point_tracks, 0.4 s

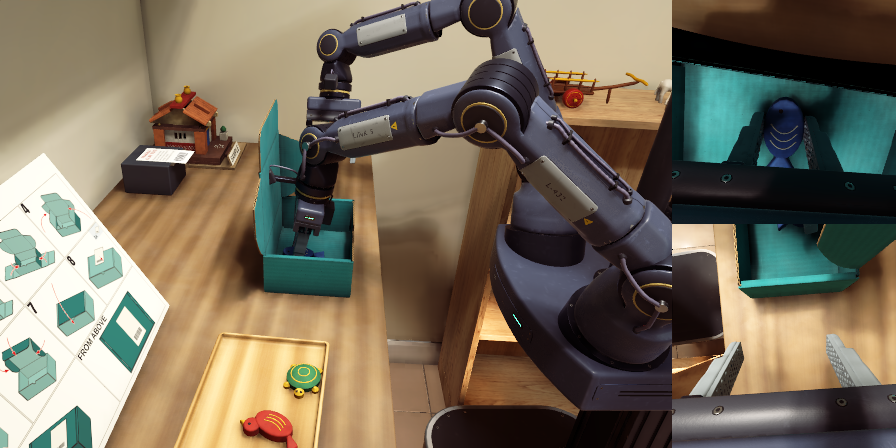R -10 -144 1133, -6 99 12, -100 -6 0, 80. L -73 53 1012, -24 85 47, -3 -49 87, 37. Base. Camera 1393, 5 -87 -49
0: (333.5, 98.2, 1.118)
1: (353.7, 157.0, 1.133)
2: (306.7, 154.2, 1.133)
10: (310.7, 195.7, 0.956)
11: (297.2, 242.9, 1.037)
12: (296.2, 259.0, 0.987)
base: (0.000, 0.000, 0.000)

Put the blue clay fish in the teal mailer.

0: (333.4, 98.2, 1.118)
1: (353.7, 157.0, 1.133)
2: (306.6, 154.2, 1.133)
10: (311.0, 195.7, 0.956)
11: (297.1, 241.4, 1.042)
12: (295.9, 260.7, 0.982)
